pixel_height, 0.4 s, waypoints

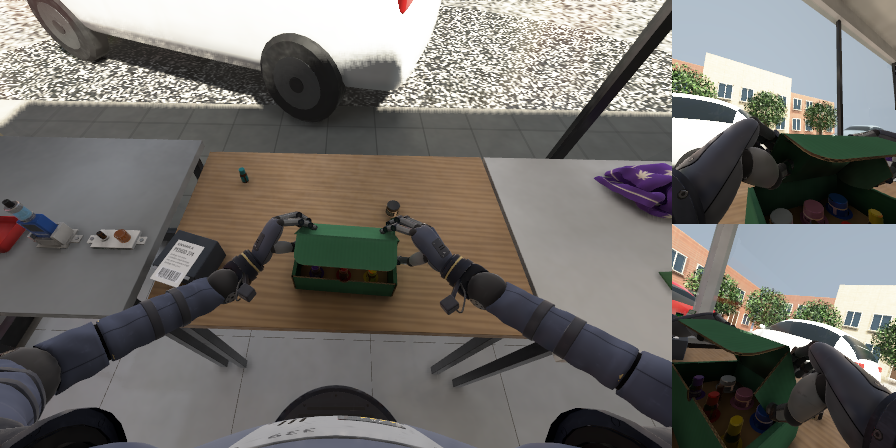R 128 583 360, -67 64 39, -26 -69 68, 53, tips 15 12 125, 21 80 126, 4 81 125, -12 81 122, -27 83 109. L -59 563 380, 87 36 34, -2 71 -70, 2, tips 16 -41 122, 21 -57 125, 4 -58 124, -12 -59 121, -27 -57 109. Base. Head 0 54. Camera 706, 0 81 58, 100 0 0

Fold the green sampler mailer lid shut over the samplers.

R406238149501500500495t500504499i500497500m500498500r500498500l500498500 L311232140501500500498t498483493i499514494m500508496r500503499l500500500 B500500500 E500499
